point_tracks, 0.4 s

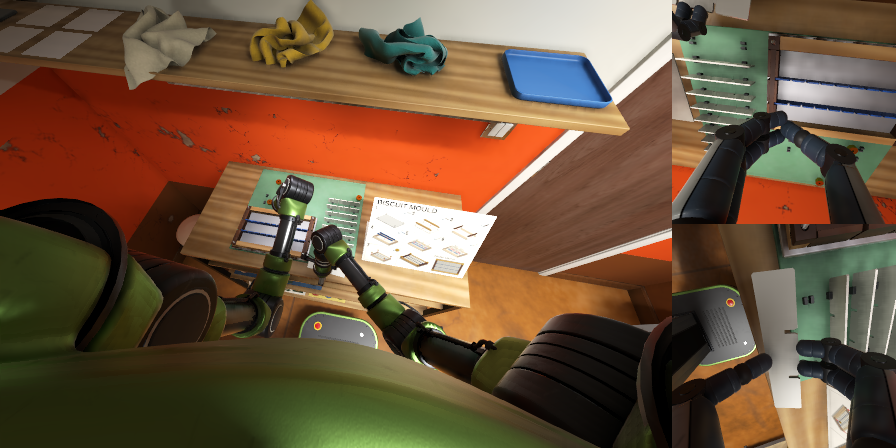R -36 174 888, 5 28 96, 27 -93 26, 23, tips 0 -20 129, 12 20 130, -12 20 130. L -158 -16 862, 10 40 91, -98 -12 16, 0, tips 0 5 144, 12 -5 146, -12 -5 146. Base. Camera 1754, 0 -46 -89
0: (322.8, 263.6, 0.773)
1: (324.4, 272.3, 0.882)
2: (327.4, 261.6, 0.893)
3: (0.000, -0.020, 0.129)
4: (0.012, 0.020, 0.130)
5: (-0.012, 0.020, 0.130)
10: (284.5, 204.1, 0.752)
11: (291.5, 218.7, 0.863)
12: (296.5, 219.3, 0.860)
13: (0.000, 0.005, 0.144)
14: (0.012, -0.005, 0.146)
15: (-0.012, -0.005, 0.146)
base: (0.000, 0.000, 0.000)

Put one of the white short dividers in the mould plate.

0: (322.9, 261.6, 0.772)
1: (323.0, 269.5, 0.882)
2: (325.5, 262.7, 0.890)
3: (0.000, -0.015, 0.126)
4: (0.012, 0.017, 0.129)
5: (-0.012, 0.016, 0.129)
10: (283.8, 204.2, 0.749)
11: (292.6, 218.6, 0.860)
12: (297.5, 219.1, 0.856)
13: (0.000, 0.008, 0.145)
14: (0.012, -0.007, 0.146)
15: (-0.012, -0.007, 0.145)
